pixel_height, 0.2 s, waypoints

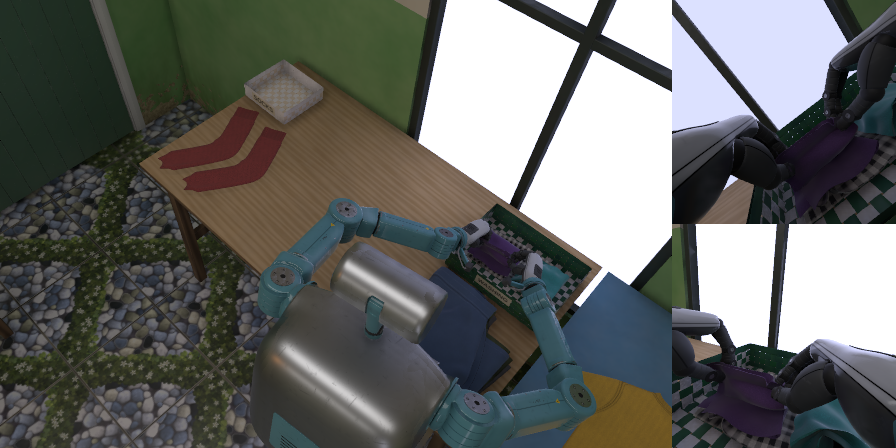R 554 1475 921, -32 73 61, 64 -31 71, 0, tips 17 43 123, 21 56 125, 5 52 124. L 476 1476 986, 39 90 19, -65 42 -64, 0, tips 15 -43 122, 21 -56 125, 5 -56 124. Base. Camera 1538, 2 82 58, 100 -3 0

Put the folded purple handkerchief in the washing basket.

R508265052493501501501t501515494i498487495m500497498 L478245052494500506501t503486494i499513495m499503499 B500499500
